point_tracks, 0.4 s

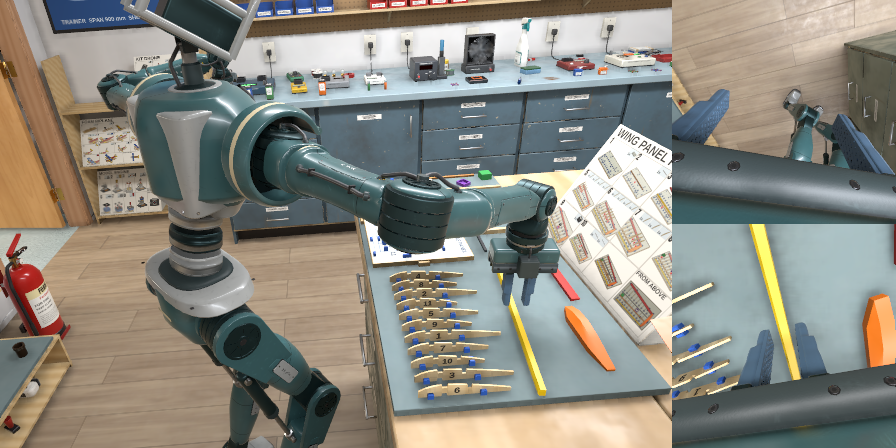R 342 140 895, 6 87 49, 99 -1 -11, 25. L -337 -313 1495, 6 87 50, 91 16 -38, 110. Base. Camera 637, -6 -87 -49
0: (523.8, 243.3, 0.836)
1: (502.8, 296.6, 0.898)
2: (527.1, 296.9, 0.893)
10: (222.4, 86.5, 1.435)
11: (246.2, 126.2, 1.471)
12: (212.3, 123.0, 1.520)
base: (0.000, 0.000, 0.000)

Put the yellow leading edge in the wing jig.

0: (521.9, 247.6, 0.843)
1: (501.6, 300.3, 0.904)
2: (525.8, 300.6, 0.899)
10: (222.3, 86.5, 1.435)
11: (246.2, 126.2, 1.471)
12: (212.3, 123.0, 1.519)
